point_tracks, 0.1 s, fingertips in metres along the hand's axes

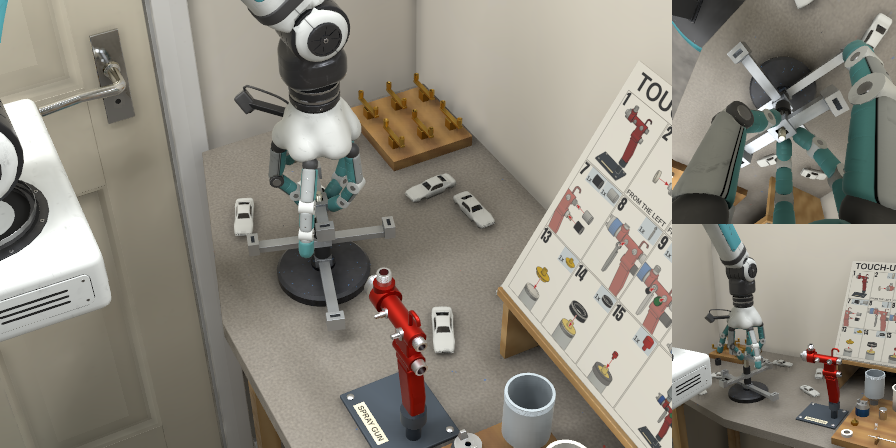R -20 -33 1401, 3 75 66, 99 -12 9, 20, tips 0 -19 146, 89 -29 145, 10 15 145, -10 15 145, -89 -29 145. Base. Camera 1030, -4 -75 -66
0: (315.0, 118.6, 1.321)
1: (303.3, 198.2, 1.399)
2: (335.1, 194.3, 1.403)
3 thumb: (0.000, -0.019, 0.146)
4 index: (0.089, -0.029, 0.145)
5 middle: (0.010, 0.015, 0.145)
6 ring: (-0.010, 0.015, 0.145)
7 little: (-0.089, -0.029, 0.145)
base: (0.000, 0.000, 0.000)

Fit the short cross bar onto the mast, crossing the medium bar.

0: (314.7, 119.1, 1.322)
1: (309.0, 197.9, 1.400)
2: (329.0, 195.5, 1.403)
3 thumb: (0.000, -0.009, 0.141)
5 middle: (0.009, 0.008, 0.142)
6 ring: (-0.008, 0.007, 0.142)
7 little: (-0.090, -0.029, 0.145)
